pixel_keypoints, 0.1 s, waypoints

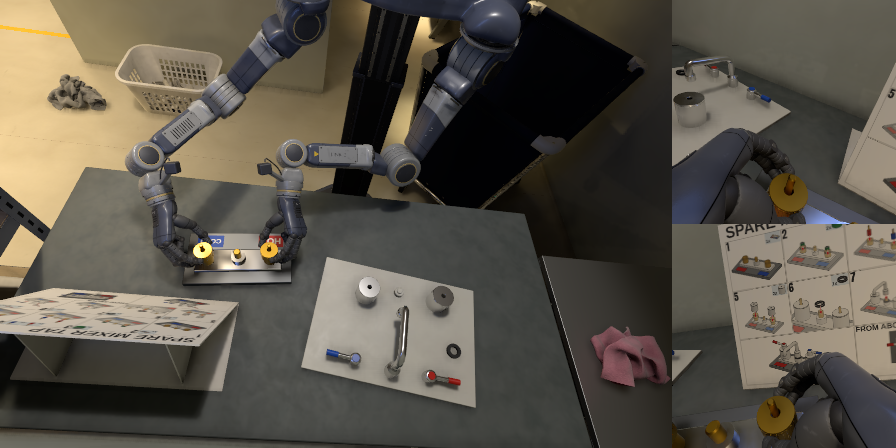R -316 64 800, 62 56 55, -28 81 -52, 36, tips 15 20 124, 24 71 126, 7 71 126, -10 43 56, -22 42 51. L -158 66 821, -60 75 27, -69 -66 31, 36, tips 14 -19 124, 24 -69 125, 6 -71 126, -10 -43 56, -22 -42 51. Base. Camera 828, 12 -51 -85

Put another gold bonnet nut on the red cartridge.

R319496499369527494360550503t500499500i500501500m500501500r500500500l500500500 L462483497427531494439548500t500500500i500499500m500499500r500500500l500500500 B500500500
